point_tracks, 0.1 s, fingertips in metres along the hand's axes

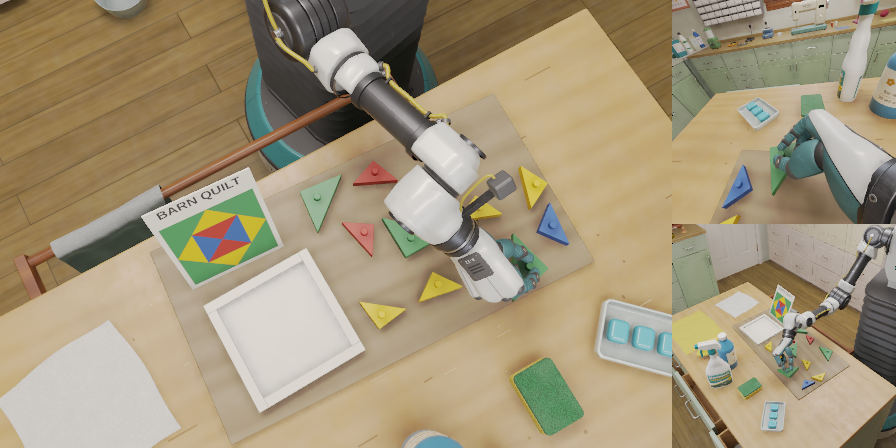R 279 61 907, 68 -2 73, 28 93 -24, 0, tips 15 35 124, 16 57 126, 6 44 67, -10 41 60, -21 40 54. Base. Camera 1850, 0 -25 -97
0: (486.5, 271.9, 0.819)
1: (526.0, 258.7, 0.910)
2: (531.0, 272.1, 0.905)
3 thumb: (0.015, 0.035, 0.124)
4 index: (0.016, 0.057, 0.126)
5 middle: (0.006, 0.044, 0.067)
6 ring: (-0.010, 0.041, 0.060)
7 little: (-0.021, 0.040, 0.054)
base: (0.000, 0.000, 0.000)

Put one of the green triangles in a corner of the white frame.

0: (457.6, 269.2, 0.803)
1: (504.9, 266.5, 0.889)
2: (507.4, 280.5, 0.884)
3 thumb: (0.016, 0.040, 0.123)
4 index: (0.017, 0.052, 0.124)
6 ring: (-0.010, 0.042, 0.059)
